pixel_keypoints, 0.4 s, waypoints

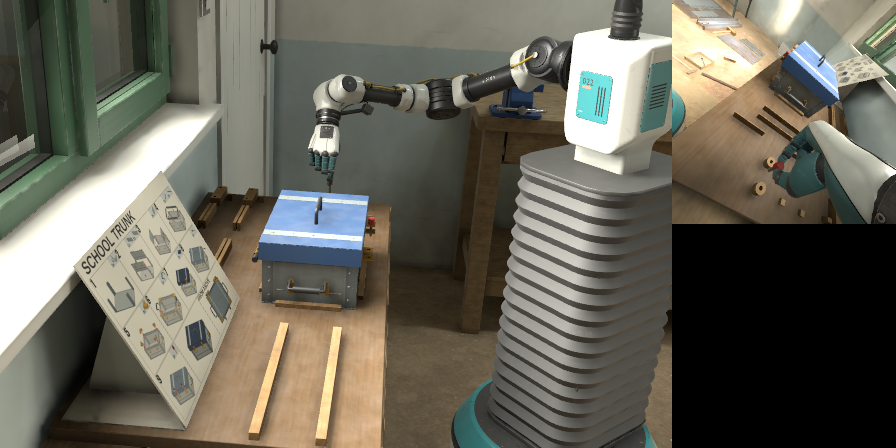R -16 -117 2007, -4 93 37, -8 37 -93, 2, tips 15 34 124, 16 57 125, 7 45 63, -10 41 56, -22 41 52. Base. Camera 765, 4 -92 -38

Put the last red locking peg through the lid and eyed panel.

R500356450500426448499428451t502513495i502487495m500500500r500502499l500501499 B500500500
